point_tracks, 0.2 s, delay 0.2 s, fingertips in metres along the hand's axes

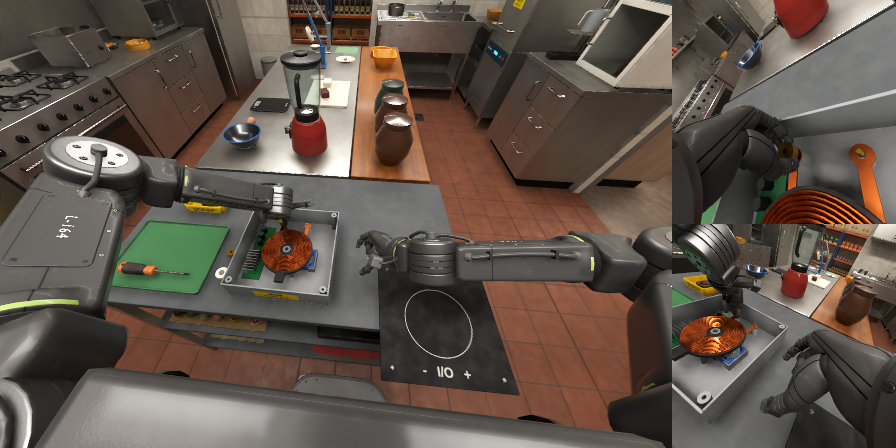R 60 80 534, -43 57 69, -6 -79 62, 40, tips 12 3 105, 13 75 105, 5 36 62, -8 34 55, -17 33 50. L -170 -12 724, 0 63 78, 46 69 -56, 17, tips 13 -25 104, 20 -54 105, 5 -55 105, -8 -33 49, -18 -34 44. Base. Head 6 52. Camera 622, 0 -62 -78
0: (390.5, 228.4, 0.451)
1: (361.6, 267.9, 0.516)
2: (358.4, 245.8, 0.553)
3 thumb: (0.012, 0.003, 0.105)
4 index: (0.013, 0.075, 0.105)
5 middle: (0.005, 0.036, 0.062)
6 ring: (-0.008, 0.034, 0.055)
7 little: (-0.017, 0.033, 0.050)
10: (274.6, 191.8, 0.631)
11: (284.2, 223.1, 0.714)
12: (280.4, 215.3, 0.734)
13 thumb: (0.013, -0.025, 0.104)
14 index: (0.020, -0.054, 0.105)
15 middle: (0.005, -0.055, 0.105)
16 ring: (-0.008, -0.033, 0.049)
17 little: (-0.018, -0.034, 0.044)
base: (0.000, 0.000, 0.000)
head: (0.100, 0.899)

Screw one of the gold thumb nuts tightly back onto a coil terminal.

0: (390.3, 228.5, 0.451)
1: (361.5, 268.0, 0.516)
2: (358.3, 245.9, 0.553)
3 thumb: (0.012, 0.004, 0.104)
5 middle: (0.006, 0.036, 0.062)
10: (274.0, 192.0, 0.629)
11: (280.5, 221.6, 0.717)
12: (283.2, 216.6, 0.730)
13 thumb: (0.014, -0.045, 0.097)
14 index: (0.019, -0.045, 0.103)
15 middle: (0.004, -0.044, 0.101)
16 ring: (-0.008, -0.034, 0.049)
17 little: (-0.018, -0.034, 0.043)
